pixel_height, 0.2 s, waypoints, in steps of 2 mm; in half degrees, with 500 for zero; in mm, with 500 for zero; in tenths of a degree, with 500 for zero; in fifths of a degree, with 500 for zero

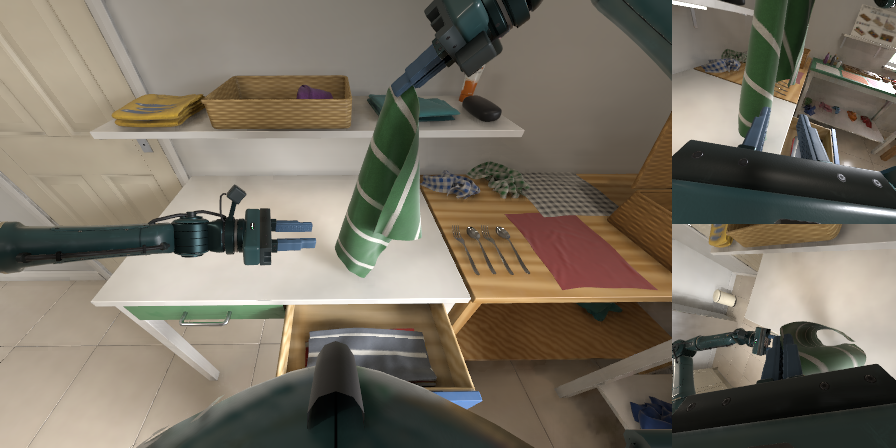R 102 97 413, -65 71 27, 71 45 54, 2. L -57 347 340, 95 21 22, 22 0 -97, 36. Base. Head 0 43. Camera 1404, 0 68 73, 100 0 0

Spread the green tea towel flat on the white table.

R401087653500500500498 L307234528 B500500500 E501499
